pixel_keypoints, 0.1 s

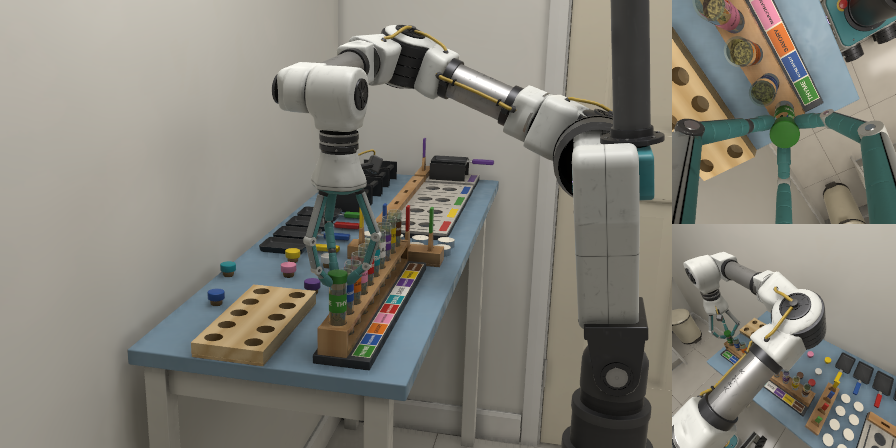R 3 84 1386, -1 96 28, 26 28 -92, 24, tips 0 -17 197, 16 10 197, -17 10 198. Base. Camera 1467, 0 -96 -29

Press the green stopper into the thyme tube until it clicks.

R500479502495577511507599495t500537483i454473473m548473472 B500500500
